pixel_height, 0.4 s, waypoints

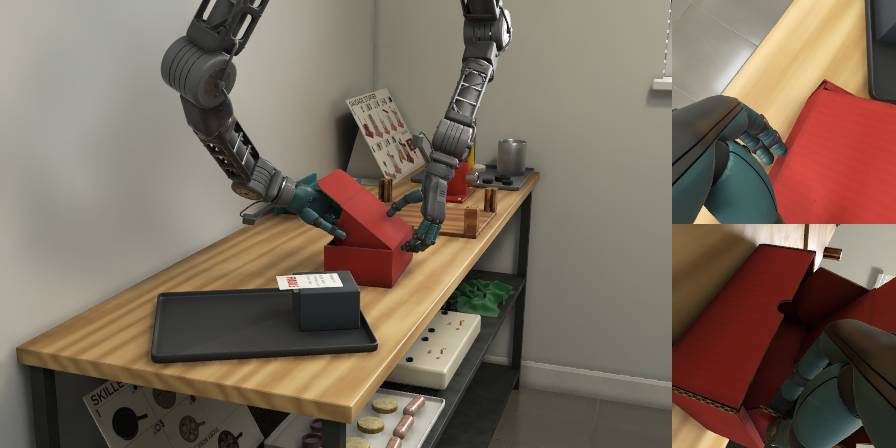R 20 484 1782, 74 50 -46, 49 7 87, 1, tips 14 33 124, 20 47 124, 4 49 124, -13 48 122. L 141 491 1846, -68 67 29, -34 -64 68, 76, tips 15 -1 124, 21 -92 125, 4 -92 125, -13 -93 122. Base. Camera 589, 0 25 97, 100 -1 0

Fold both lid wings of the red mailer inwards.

R343232104500500500520t500491500i501515501m500513501r499513500 L399228097500500500499t500500500i500500500m500500500r500500500 B500500500
